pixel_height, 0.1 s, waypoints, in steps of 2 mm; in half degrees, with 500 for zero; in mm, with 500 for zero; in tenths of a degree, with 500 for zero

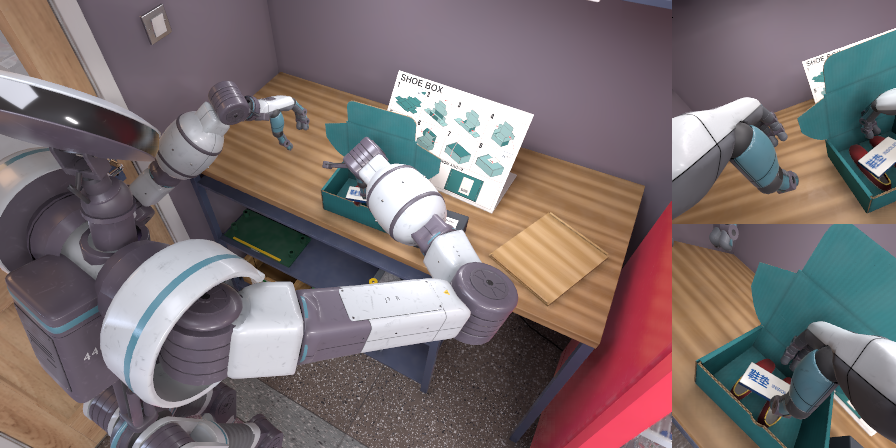R 38 993 974, 2 100 6, 24 -6 97, 59, tips 21 18 153, 30 99 154, 6 97 154. L -169 894 1089, 31 95 2, -48 17 -86, 60, tips 21 -18 153, 30 -98 154, 6 -98 155. Base. Camera 1953, -4 77 64, 100 6 0

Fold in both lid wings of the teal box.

R371172505500500501497t500503500i500498500m500497500 L295134528499499500501t500500500i500500500m500501500 B500500499
